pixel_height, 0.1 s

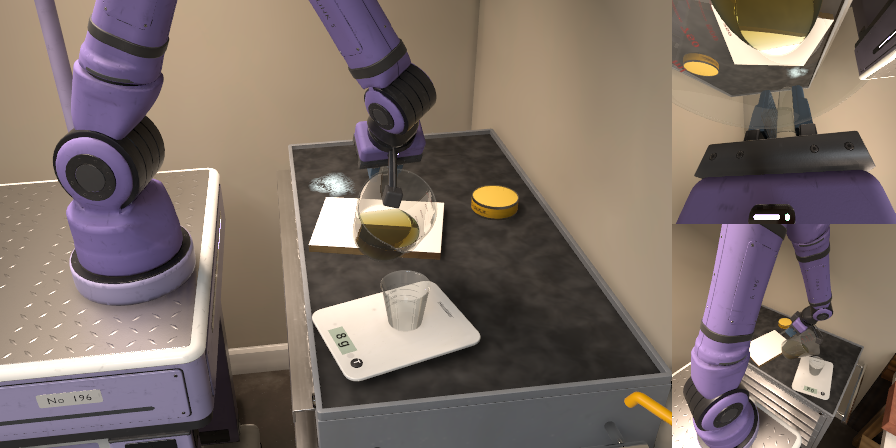R 54 500 984, -10 82 56, -98 1 -19, 22. Camera 714, -2 52 85, 100 4 0

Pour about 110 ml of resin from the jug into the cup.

R381166214500500500478
